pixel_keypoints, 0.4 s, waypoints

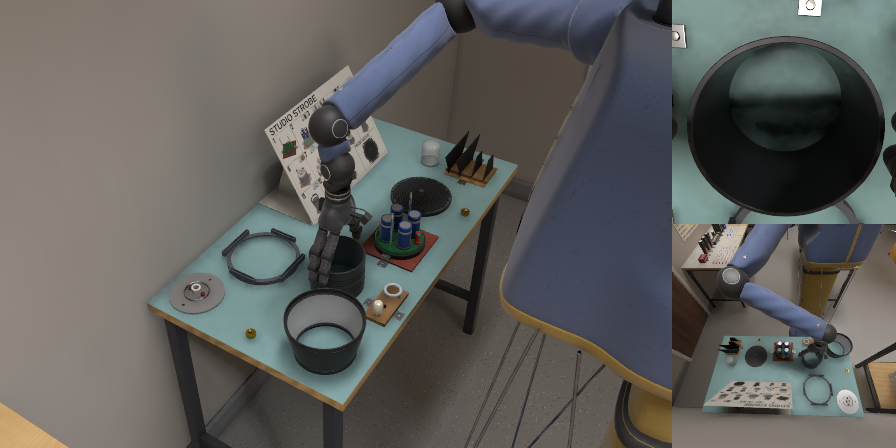R 5 73 1783, 0 76 65, -53 55 -65, 152, tips 0 -92 176, 15 90 178, -15 91 178. Base. Camera 2070, 0 -76 -65

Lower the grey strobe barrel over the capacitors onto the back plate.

R501486500518515498483572502t500509500i500490500m500490500 B500501500
